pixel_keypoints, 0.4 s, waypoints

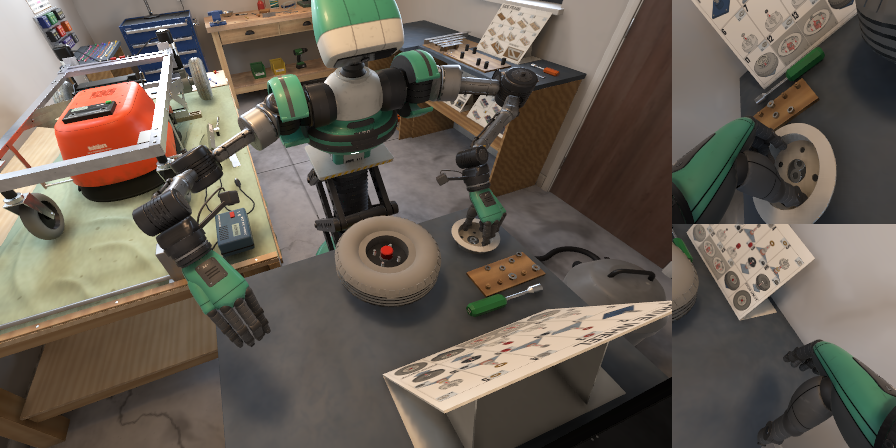R -167 160 572, 7 73 68, 73 43 -53, 95, tips 15 -8 124, 21 102 126, 4 102 125, -12 103 122, -27 100 104. L 400 35 891, 8 74 67, -35 -61 71, 45, tips 17 -2 127, 16 -82 129, 7 -44 75, -10 -40 66, -22 -39 60. Base. Camera 690, -7 -72 -69

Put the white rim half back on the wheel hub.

R387568500390602502428659497t500499500i500501499m500500500l500501499 L650469499626499519654539480t504545479i501448477m500500500r500500500l500500500 B500500500
